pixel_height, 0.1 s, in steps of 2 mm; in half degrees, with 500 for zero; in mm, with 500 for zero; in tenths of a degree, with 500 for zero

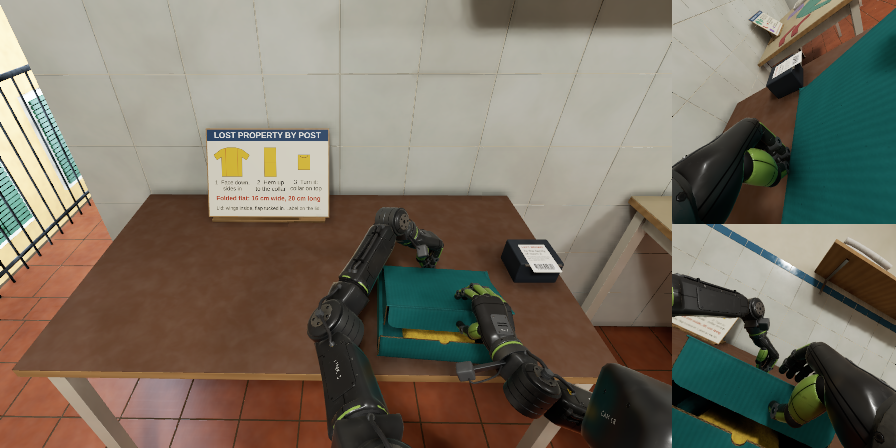R 265 623 524, -19 68 70, 8 -70 71, 43, tips 15 18 124, 21 76 126, 4 76 126, -13 77 122, -28 79 109. L 247 705 747, 9 100 4, -91 9 -41, 0, tips 14 -43 123, 22 -52 126, 4 -50 125, -12 -51 122, -28 -53 109. Base. Camera 1572, 0 60 80, 100 1 0

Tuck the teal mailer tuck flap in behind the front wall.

R459311470496500501498t499503500i500499500m500499500r500500500l500499500 L426266433t501499499i499502499m500501500r500500500l500500500 B500500500
